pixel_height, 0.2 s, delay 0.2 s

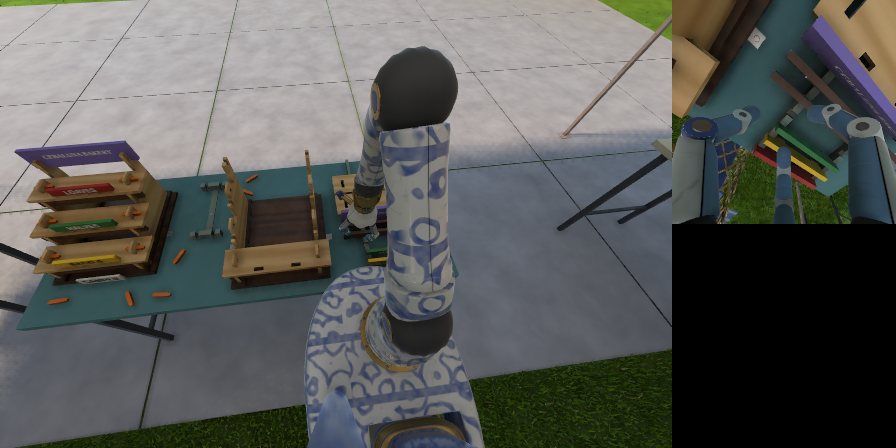R 74 721 431, -2 100 8, 95 -1 31, 59, tips 0 -38 147, 33 19 146, -33 19 147. Base. Head -7 60. Camera 844, 0 85 53, 100 0 0

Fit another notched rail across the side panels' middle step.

R375226103502548504501t500500500i500500500m500500500 B500500500
